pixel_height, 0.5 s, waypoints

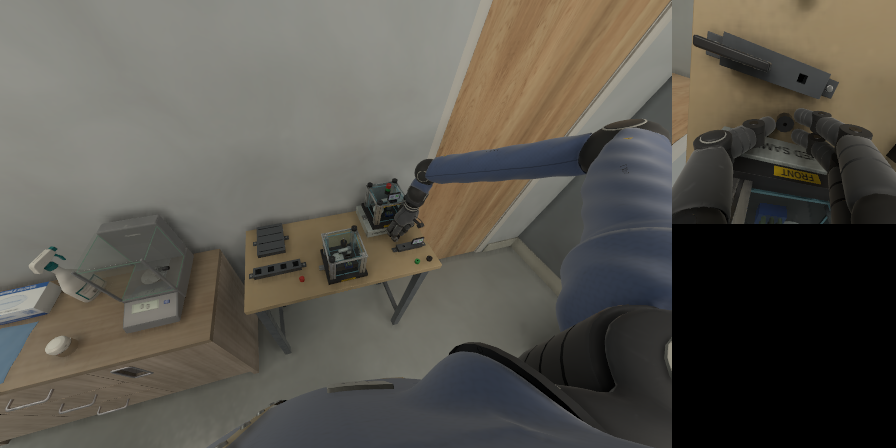R 291 832 675, -8 100 2, -86 -6 -50, 22, tips 0 -23 177, 15 22 178, -15 21 179. Base. Head -14 48. Camera 860, 0 75 67, 100 0 0

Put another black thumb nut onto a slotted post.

R397234023501500501478t500517494i500487496m500486495 B500500500 E500500
